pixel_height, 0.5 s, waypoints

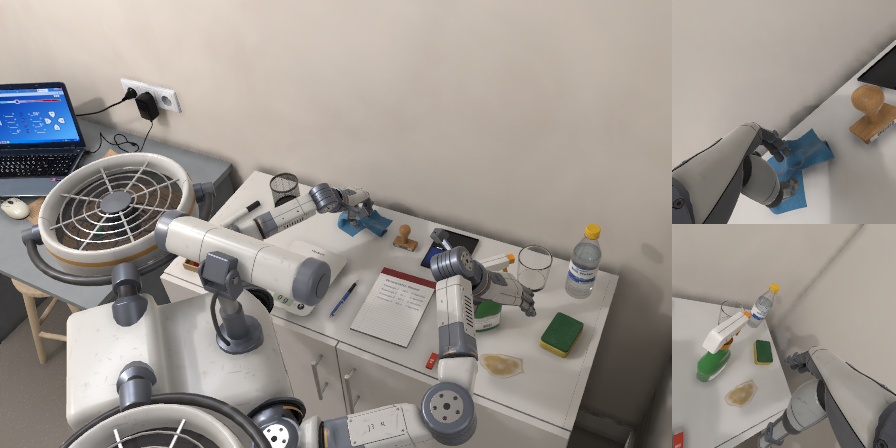R 214 1070 807, 0 100 0, 96 0 29, 96, tips 15 -12 123, 21 106 124, 4 106 125, -13 107 122, -28 104 102. L -55 1267 1300, 7 99 13, -56 14 -81, 31, tips 15 -24 124, 24 -70 125, 6 -70 125, -10 -40 66, -21 -39 59. Camera 1303, -7 70 71, 100 10 0

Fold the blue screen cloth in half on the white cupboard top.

R494310232 L358214050522501483517t500509500i500492500m500492500r500500500l500500500
